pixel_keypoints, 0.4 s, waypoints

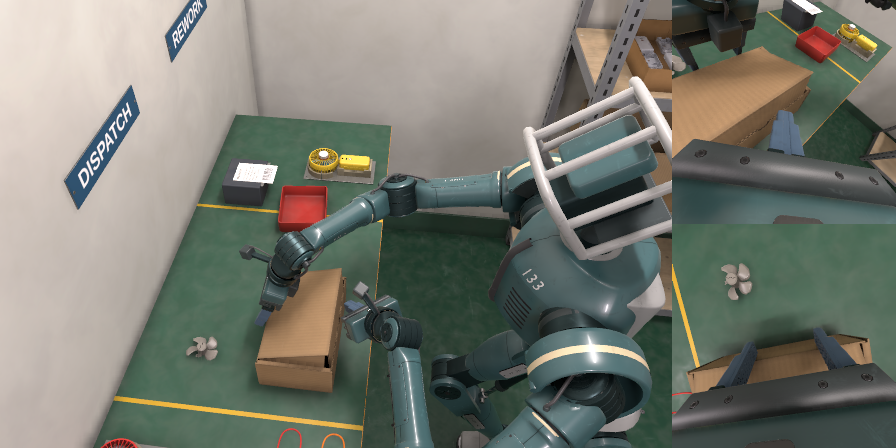R -160 180 1252, -37 61 70, 12 -72 69, 80. L 32 178 1201, -42 -11 90, 86 -38 35, 0. Base. Camera 1120, 0 -69 -72

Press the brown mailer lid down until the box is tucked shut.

R432536493414597507417564483 L526616466504593469496599469 B500500500
